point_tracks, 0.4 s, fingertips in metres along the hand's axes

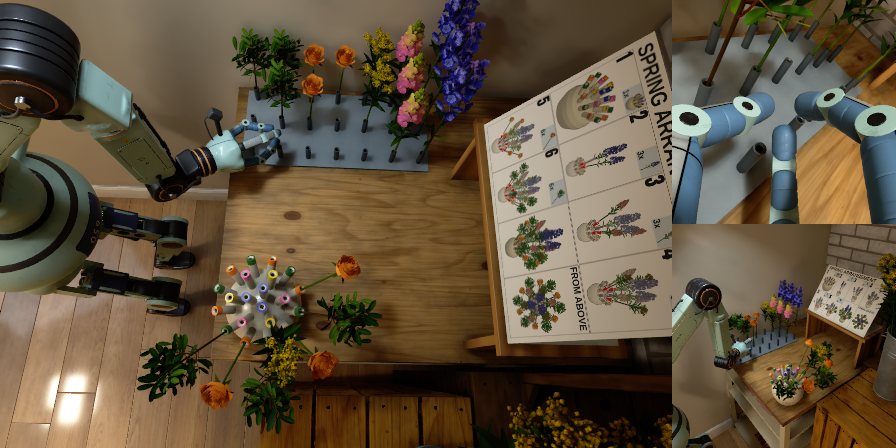R -142 -198 956, 80 -42 42, 55 80 -25, 17, tips 0 -16 147, 15 9 146, -14 9 147. Base. Camera 955, 4 -32 -95
0: (222.2, 153.3, 0.905)
1: (267.0, 128.1, 0.961)
2: (275.6, 140.5, 0.952)
3 thumb: (0.000, -0.016, 0.147)
4 index: (0.015, 0.009, 0.146)
5 middle: (-0.014, 0.009, 0.147)
base: (0.000, 0.000, 0.000)

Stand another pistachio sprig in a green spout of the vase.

0: (223.9, 148.3, 0.934)
1: (261.2, 115.7, 0.983)
2: (271.8, 126.7, 0.977)
